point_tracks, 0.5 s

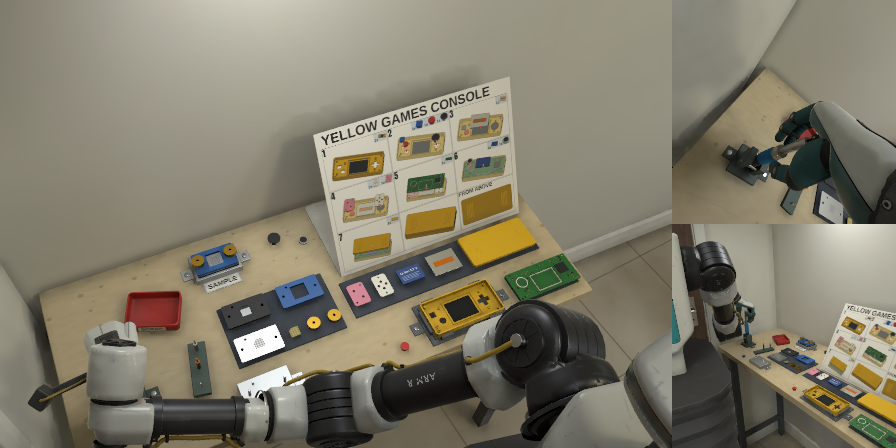R -356 236 1125, -4 59 80, -47 -72 51, 26, tips 15 26 124, 24 67 125, 6 67 125, -10 40 66, -22 39 60. Base. Camera 1993, 4 -59 -80
0: (94.6, 335.4, 1.029)
1: (116.7, 382.4, 1.114)
2: (107.9, 358.6, 1.137)
3: (0.015, 0.026, 0.124)
4: (0.024, 0.067, 0.125)
5: (0.006, 0.067, 0.125)
6: (-0.010, 0.040, 0.066)
7: (-0.022, 0.039, 0.060)
base: (0.000, 0.000, 0.000)

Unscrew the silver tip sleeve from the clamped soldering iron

0: (94.2, 336.1, 1.028)
1: (115.1, 379.4, 1.117)
2: (109.0, 362.8, 1.133)
3: (0.015, 0.034, 0.124)
4: (0.024, 0.059, 0.125)
5: (0.006, 0.059, 0.125)
6: (-0.010, 0.040, 0.067)
7: (-0.021, 0.038, 0.060)
